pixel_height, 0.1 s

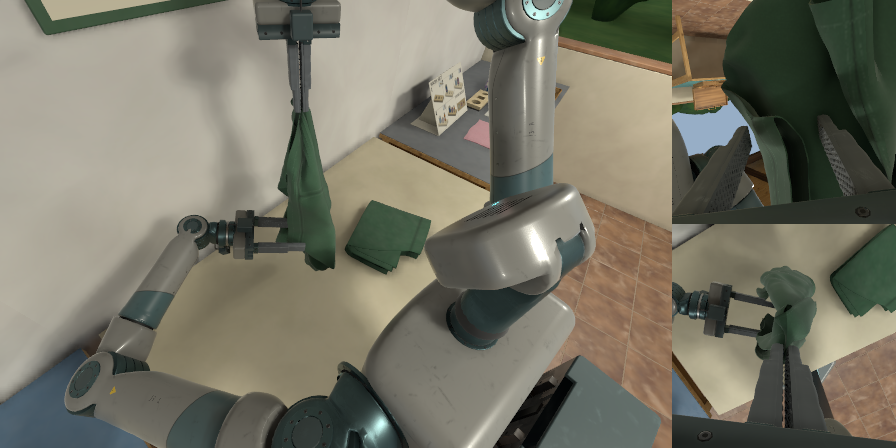R -52 286 556, 0 100 0, 97 0 25, 4. L -64 634 512, 97 17 16, -16 0 99, 69. Base. Camera 955, 4 75 66, 100 -5 0

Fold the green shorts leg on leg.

R300102669500500500496 L298234321
